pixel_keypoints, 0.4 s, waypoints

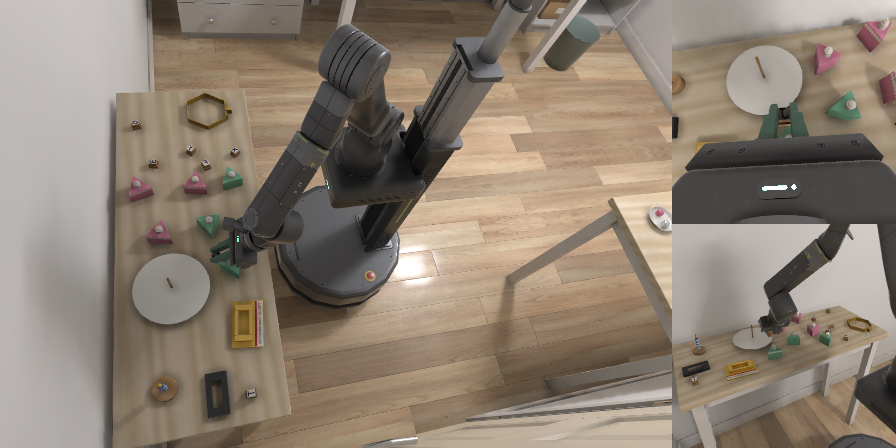R -297 76 1069, -80 33 50, -12 -91 40, 16. Base. Camera 1145, 18 -44 -88

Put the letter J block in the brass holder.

R443599504404619497404607491 B500500500
